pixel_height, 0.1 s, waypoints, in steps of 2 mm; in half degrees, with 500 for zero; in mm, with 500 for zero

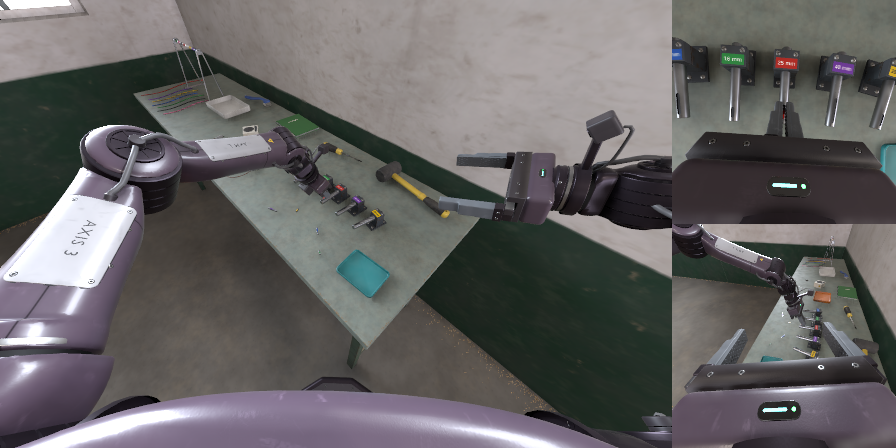R 207 247 306, -81 29 50, 50 -9 86, 110. L -38 527 582, 35 88 32, 67 0 -74, 4. Camera 1456, 0 76 64, 100 0 0

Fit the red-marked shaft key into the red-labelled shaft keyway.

R455179604500500500500 L324193465500500500496
